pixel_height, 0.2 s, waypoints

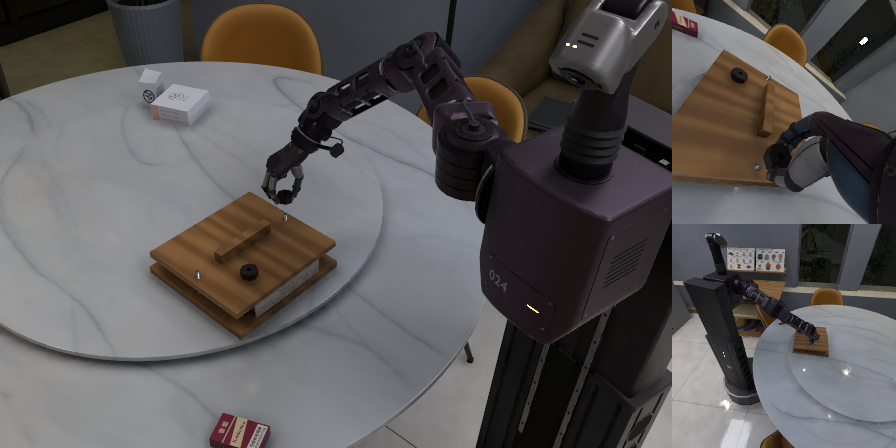R -93 887 1179, 0 100 0, -92 0 -39, 26, tips 13 20 104, 20 59 106, 5 58 105, -8 36 47, -18 35 42. Base. Camera 1020, 1 63 77, 100 -2 0

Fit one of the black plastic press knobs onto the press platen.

R283198124500500500485t504531488i497482495m500487495r500499501l500500500 B500500500
